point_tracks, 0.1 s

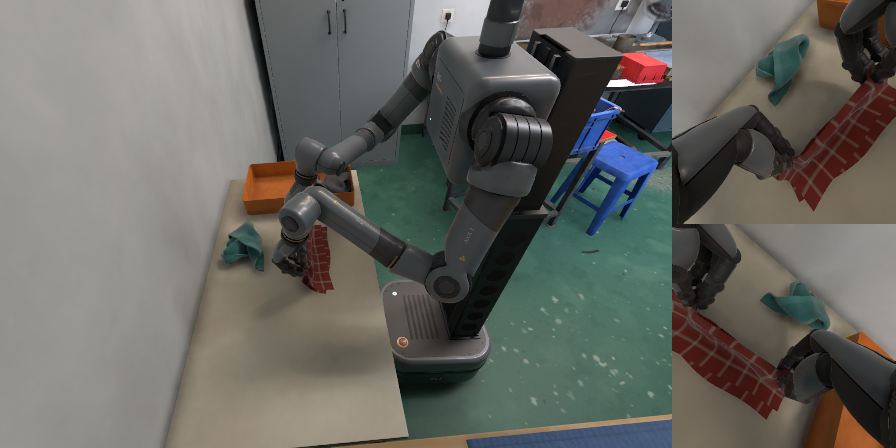R -88 -14 1013, 38 66 65, -92 36 18, 0, tips 17 47 120, 24 58 125, 6 55 125, -13 50 121. L -94 110 892, 41 64 65, 90 -18 -39, 0, tips 15 -39 123, 24 -51 125, 6 -51 125, -13 -47 121. Base. Camera 780, -4 -70 -71
0: (288.1, 190.6, 0.935)
1: (309.4, 217.4, 1.011)
2: (303.6, 219.7, 1.015)
3: (0.017, 0.047, 0.120)
4: (0.024, 0.058, 0.125)
5: (0.006, 0.055, 0.125)
6: (-0.013, 0.050, 0.121)
10: (277.5, 236.5, 0.814)
11: (303.8, 263.0, 0.888)
12: (297.5, 264.0, 0.895)
13: (0.015, -0.039, 0.123)
14: (0.024, -0.051, 0.125)
15: (0.006, -0.051, 0.125)
16: (-0.013, -0.047, 0.121)
base: (0.000, 0.000, 0.000)

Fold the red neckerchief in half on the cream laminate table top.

0: (280.1, 193.9, 0.943)
1: (304.1, 218.9, 1.017)
2: (298.6, 221.6, 1.021)
3: (0.021, 0.069, 0.108)
4: (0.022, 0.036, 0.115)
5: (0.006, 0.044, 0.120)
6: (-0.013, 0.049, 0.121)
10: (271.6, 240.1, 0.821)
11: (300.6, 264.6, 0.893)
12: (294.5, 266.1, 0.901)
13: (0.022, -0.074, 0.106)
14: (0.022, -0.028, 0.114)
15: (0.006, -0.041, 0.119)
16: (-0.013, -0.048, 0.121)
